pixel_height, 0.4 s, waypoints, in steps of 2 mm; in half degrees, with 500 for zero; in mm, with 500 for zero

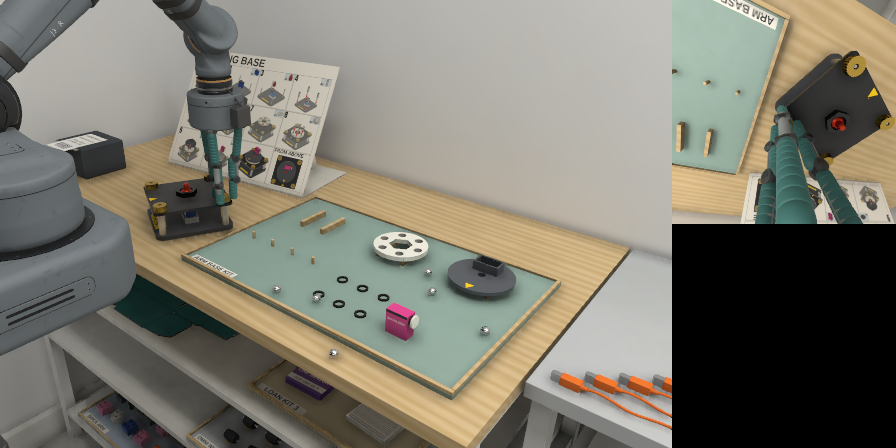R -214 443 1056, 0 100 0, -92 0 -40, 24. Camera 1319, 0 43 90, 100 -1 0

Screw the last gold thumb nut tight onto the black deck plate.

R222193437500596500510
